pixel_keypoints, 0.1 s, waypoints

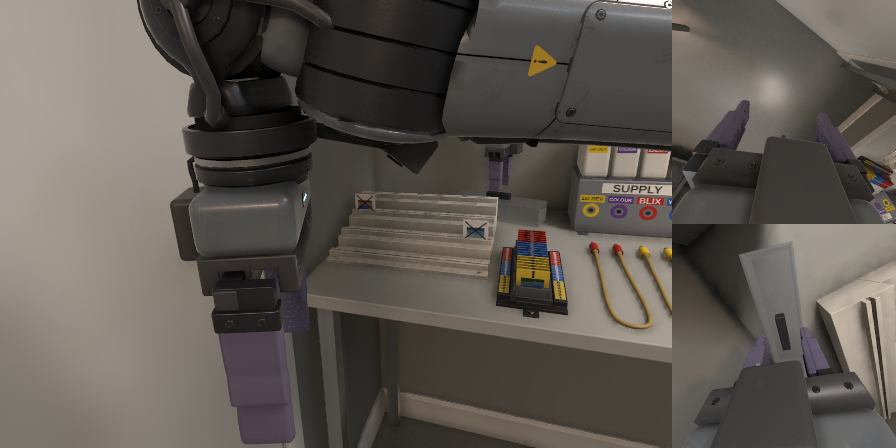R 414 -104 1118, 6 94 33, -64 29 -71, 45. L -36 87 286, 6 94 34, 2 -34 94, 94. Base. Camera 397, -6 -94 -34

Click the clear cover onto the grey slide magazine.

R664382508665448504657456512 L421431500 B500500500
